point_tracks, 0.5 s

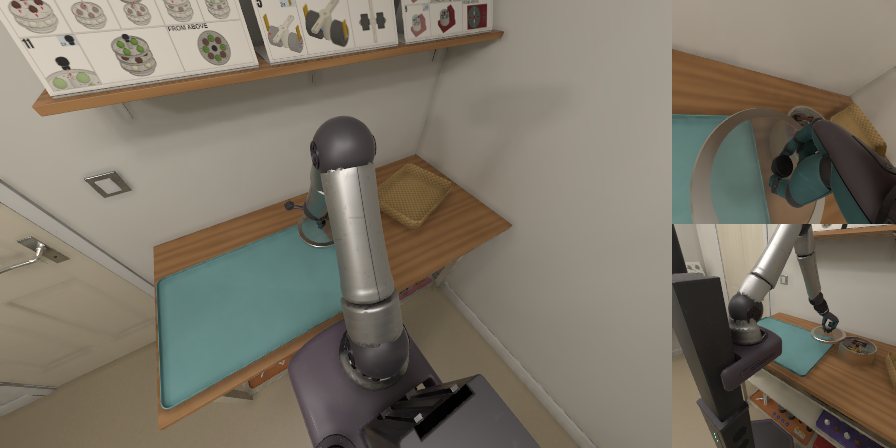R -56 -3 919, 0 64 76, 20 -75 63, 12, tips 16 29 124, 16 66 125, 6 45 62, -10 42 56, -22 41 51. Base. Camera 1705, 0 -64 -77
0: (320.0, 201.2, 0.828)
1: (320.5, 225.1, 0.909)
2: (322.3, 219.4, 0.929)
3: (0.016, 0.029, 0.124)
4: (0.016, 0.066, 0.125)
5: (0.006, 0.045, 0.062)
6: (-0.010, 0.042, 0.056)
7: (-0.022, 0.041, 0.051)
base: (0.000, 0.000, 0.000)

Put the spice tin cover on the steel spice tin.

0: (346.5, 182.8, 0.892)
1: (344.9, 205.6, 0.978)
2: (345.7, 202.4, 0.991)
3: (0.017, 0.045, 0.120)
4: (0.017, 0.051, 0.120)
6: (-0.011, 0.042, 0.056)
7: (-0.021, 0.041, 0.051)
